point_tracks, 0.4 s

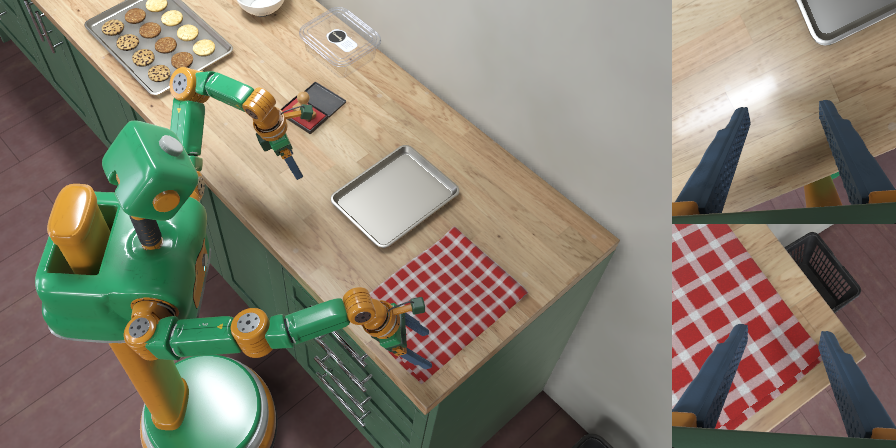R 179 251 1587, 60 44 67, 1 83 -56, 62. L -98 -140 1789, 26 46 85, 34 78 -52, 60. Camera 2439, -2 -56 -83
0: (390.6, 325.8, 1.506)
1: (421.7, 328.3, 1.609)
2: (424.6, 365.4, 1.564)
10: (275.3, 132.8, 1.687)
11: (297.6, 174.9, 1.768)
12: (286.6, 149.1, 1.810)

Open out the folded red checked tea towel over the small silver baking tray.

0: (389.5, 327.9, 1.524)
1: (420.0, 330.1, 1.628)
2: (423.2, 366.8, 1.582)
10: (275.3, 132.6, 1.687)
11: (297.6, 174.8, 1.768)
12: (286.7, 149.0, 1.810)
